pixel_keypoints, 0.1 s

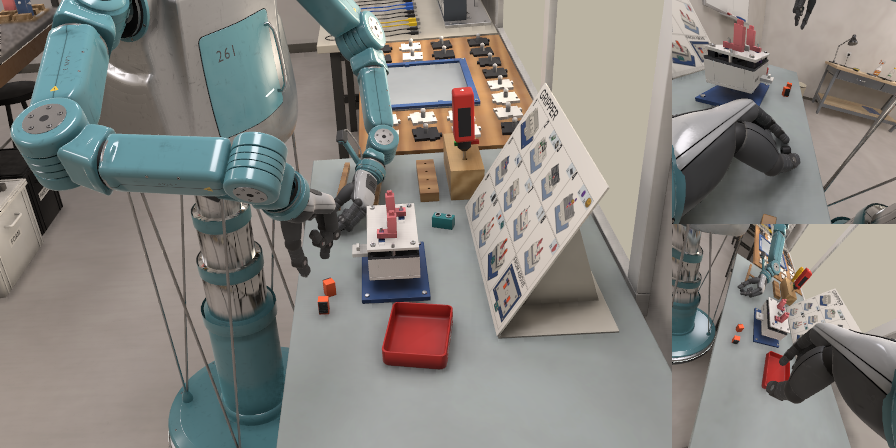R -30 49 1066, 9 85 51, 56 -47 68, 19, tips 15 23 124, 15 70 125, 7 44 74. L -14 3 1543, -72 69 7, -35 -45 82, 11, tips 16 -29 124, 15 -66 125, 6 -43 74. Base. Camera 1599, -9 -86 -51

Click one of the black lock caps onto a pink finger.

R468439501471560502485541500t500501500i500499500m500500500 L534439500489496498494504501t500497500i501502500m500500498
